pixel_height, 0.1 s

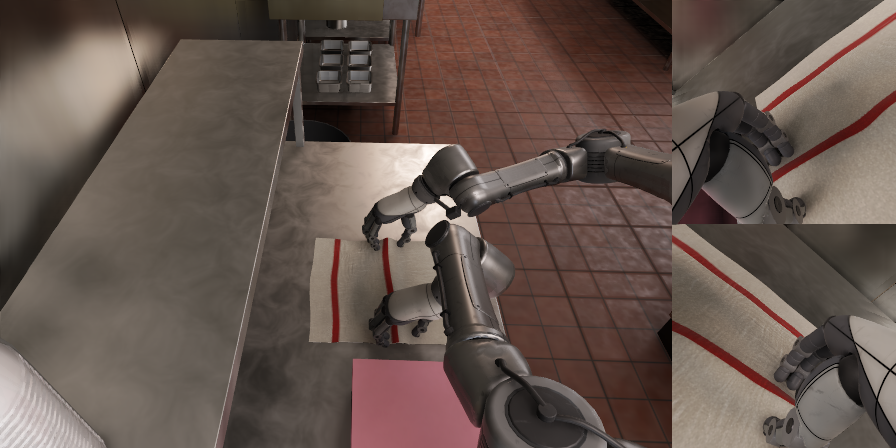R 120 770 709, -1 100 0, -100 -1 -1, 38, tips 15 25 133, 24 79 135, 7 80 135, -11 81 131. L 123 771 481, -1 100 0, 100 1 0, 42, tips 14 -21 134, 25 -80 135, 7 -80 135, -11 -82 131. Camera 787, 0 71 71, 100 0 0

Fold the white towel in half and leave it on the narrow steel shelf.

R388243010500500500508t499494501i500502500m500501500r500500500 L399331010500500500491t500492499i499505500m500503500r500506500
